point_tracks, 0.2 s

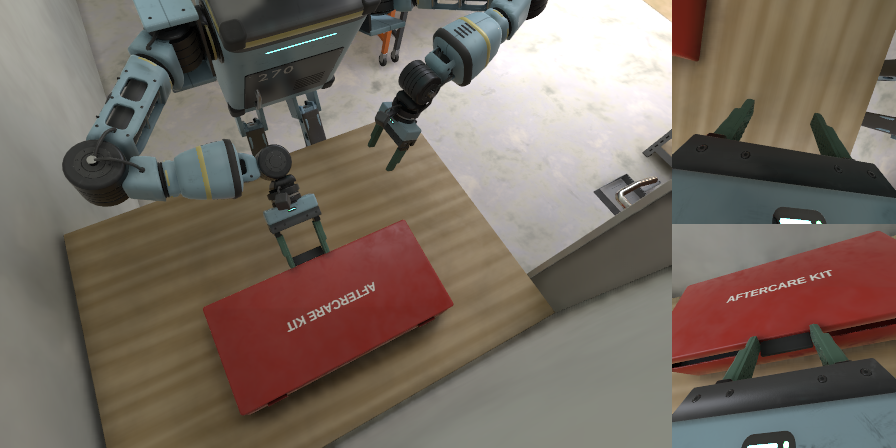R -61 66 807, 34 92 18, -90 38 -23, 70. L 118 -179 959, -31 61 73, -47 -76 44, 80. Base. Camera 1690, 5 -45 -89
0: (286.8, 201.9, 0.786)
1: (325.8, 245.4, 0.817)
2: (287.8, 261.9, 0.797)
10: (401.0, 114.9, 0.872)
11: (370.7, 140.5, 0.981)
12: (391.1, 166.8, 0.937)
base: (0.000, 0.000, 0.000)

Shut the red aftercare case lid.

0: (287.5, 203.1, 0.787)
1: (324.4, 247.3, 0.818)
2: (290.7, 262.0, 0.800)
10: (401.2, 114.9, 0.872)
11: (370.8, 140.5, 0.981)
12: (391.2, 166.8, 0.937)
